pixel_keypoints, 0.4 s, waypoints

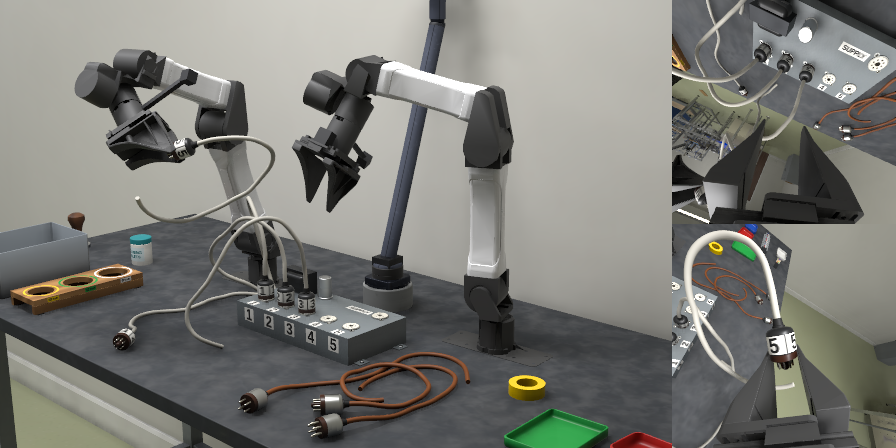R -275 -124 1782, 42 70 -57, -35 -45 -82, 31. L -27 -41 1901, -48 88 -5, 74 37 -56, 47. Camera 692, -2 -97 -25

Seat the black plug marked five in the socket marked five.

R357337469398408469386393472 L510378492484462478457436469
